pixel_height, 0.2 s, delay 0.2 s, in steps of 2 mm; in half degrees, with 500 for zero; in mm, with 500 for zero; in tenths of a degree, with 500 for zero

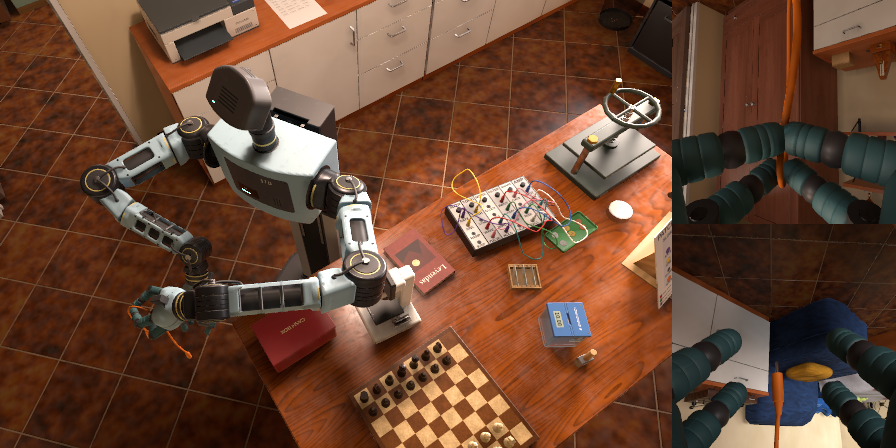R -461 1264 466, -10 77 -63, 99 0 -16, 48, tips 19 -32 131, 19 32 131, -19 32 131, -19 -32 131. L -480 964 389, -86 50 14, -16 0 -99, 0, tips 19 5 109, 19 -6 108, -19 -7 129, -19 6 129. Base. Camera 2265, -5 85 52, 100 6 0

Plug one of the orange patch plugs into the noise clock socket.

Lt500487489i500518481m500504498r500497499
